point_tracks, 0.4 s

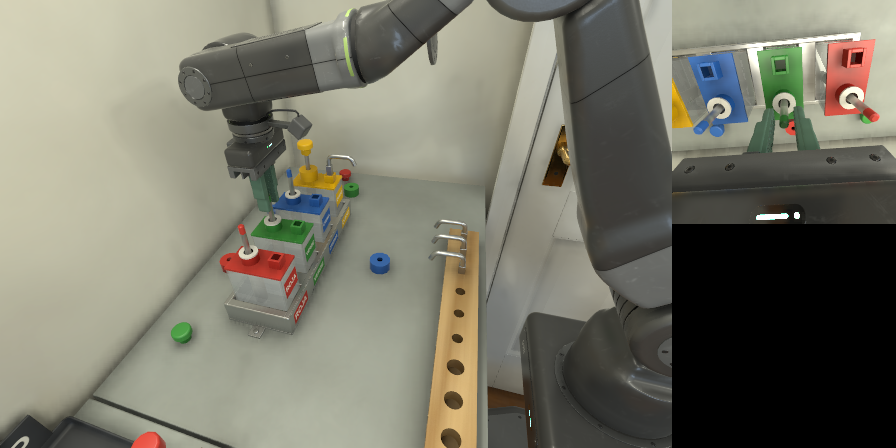R -121 -43 622, 7 79 60, -31 59 -74, 22. Base. Camera 516, -7 -79 -61
0: (253.2, 135.3, 0.549)
1: (272.5, 192.8, 0.637)
2: (261.9, 205.5, 0.606)
base: (0.000, 0.000, 0.000)

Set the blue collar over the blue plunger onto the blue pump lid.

0: (250.5, 104.2, 0.519)
1: (275.4, 164.2, 0.620)
2: (255.1, 186.8, 0.562)
